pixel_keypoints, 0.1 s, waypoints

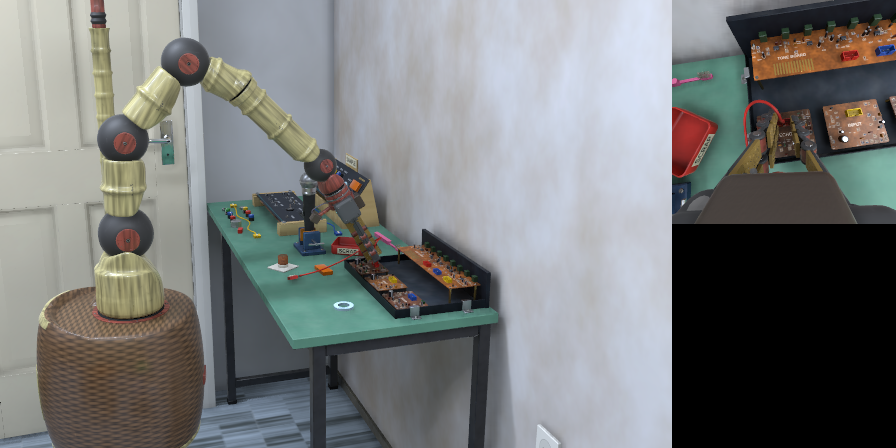R 96 75 2108, 49 80 35, 20 28 -94, 19. Base. Camera 707, 0 -96 -27

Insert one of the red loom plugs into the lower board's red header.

R512497501532551497535555505 B500499500
